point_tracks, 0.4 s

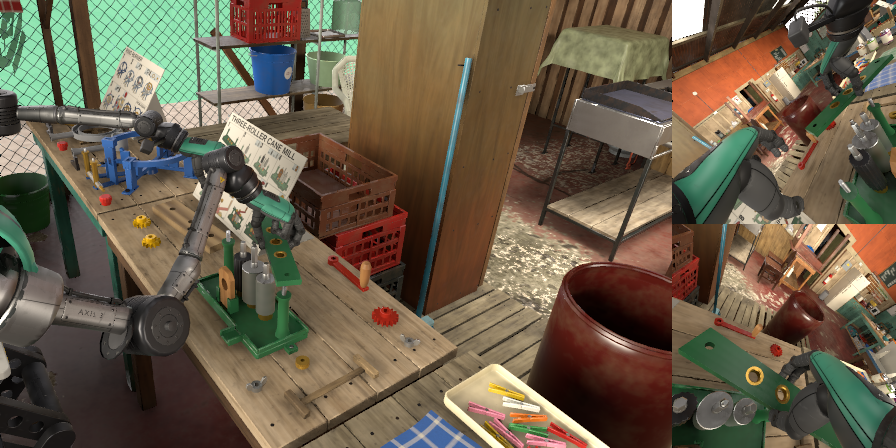R -129 39 1153, -7 87 48, 96 -6 26, 41, tips 15 21 124, 24 77 125, 6 77 125, -10 43 56, -22 42 51. L -267 -93 1309, 34 83 45, -94 28 20, 65, tips 15 -7 125, 24 -87 126, 6 -87 125, -10 -40 66, -22 -39 60. Base. Camera 840, 8 -87 -49
0: (275.4, 190.4, 1.095)
1: (259.7, 242.5, 1.145)
2: (288.5, 240.5, 1.161)
3: (0.015, 0.021, 0.124)
4: (0.024, 0.077, 0.125)
5: (0.006, 0.077, 0.125)
6: (-0.010, 0.043, 0.056)
7: (-0.022, 0.042, 0.051)
10: (201.3, 139.6, 1.255)
11: (208.1, 189.5, 1.317)
12: (240.0, 178.9, 1.300)
13: (0.015, -0.007, 0.125)
14: (0.024, -0.087, 0.126)
15: (0.006, -0.087, 0.125)
16: (-0.010, -0.040, 0.066)
17: (-0.022, -0.039, 0.060)
base: (0.000, 0.000, 0.000)

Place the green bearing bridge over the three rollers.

0: (256.6, 175.0, 1.128)
1: (246.2, 227.5, 1.175)
2: (265.9, 223.2, 1.198)
3: (0.020, 0.065, 0.105)
4: (0.022, 0.052, 0.119)
5: (0.005, 0.054, 0.116)
6: (-0.011, 0.042, 0.056)
10: (200.8, 139.5, 1.254)
11: (207.7, 189.5, 1.316)
12: (239.7, 178.7, 1.299)
13: (0.015, -0.006, 0.125)
17: (-0.021, -0.039, 0.060)
